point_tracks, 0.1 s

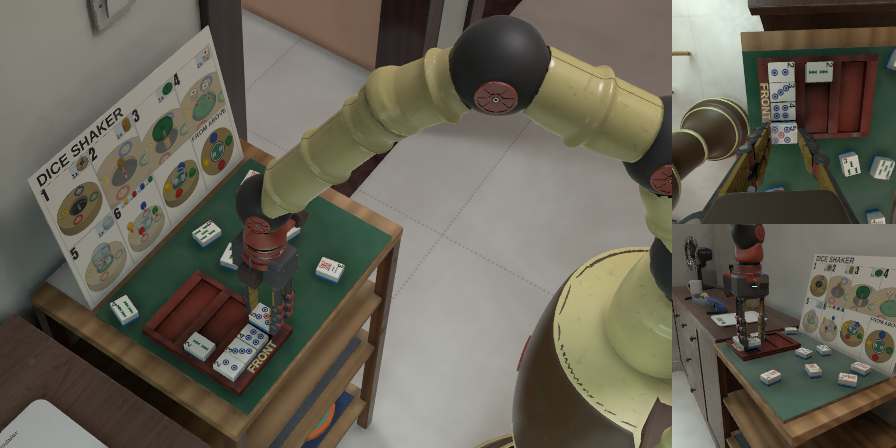R -113 139 1559, -5 60 79, -83 -47 30, 41. Camera 1396, 4 -61 -79
0: (264.2, 266.6, 1.464)
1: (280.2, 318.4, 1.550)
2: (249.5, 299.7, 1.568)

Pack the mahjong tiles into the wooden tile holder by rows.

0: (264.0, 268.8, 1.468)
1: (278.5, 319.4, 1.555)
2: (250.7, 302.6, 1.572)
